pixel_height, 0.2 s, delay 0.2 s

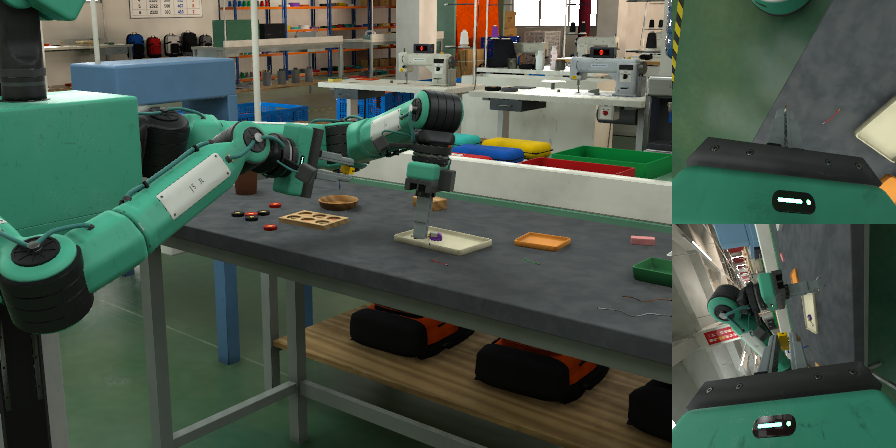R 9 255 1409, 75 27 60, -21 96 -17, 16. L 143 376 1454, -13 99 -11, 37 15 91, 1. Camera 458, 0 24 97, 100 1 0

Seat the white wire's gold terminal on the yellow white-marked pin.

R342168202500500500484 L404204127502422535499
